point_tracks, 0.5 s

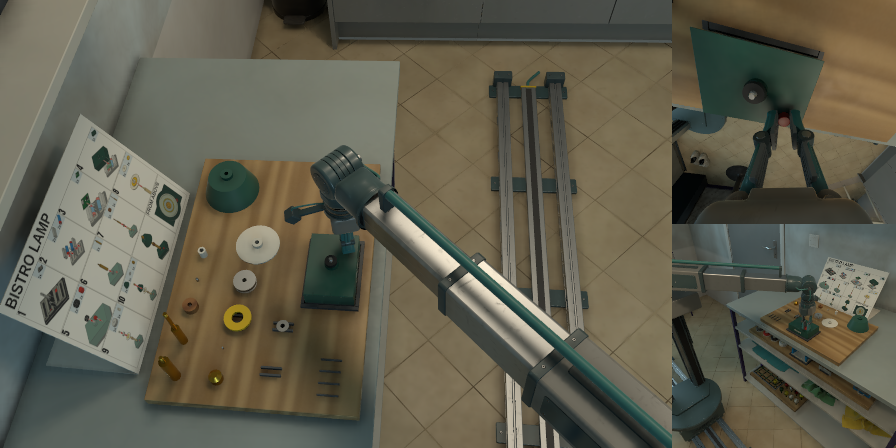R 22 34 1310, 8 53 85, -16 -83 53, 15. Base. Camera 1218, -8 -53 -85
0: (341.7, 206.8, 1.209)
1: (347.7, 248.0, 1.301)
2: (344.7, 233.0, 1.319)
base: (0.000, 0.000, 0.000)

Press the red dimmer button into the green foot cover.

0: (342.2, 209.8, 1.217)
1: (347.8, 249.0, 1.312)
2: (345.4, 237.1, 1.326)
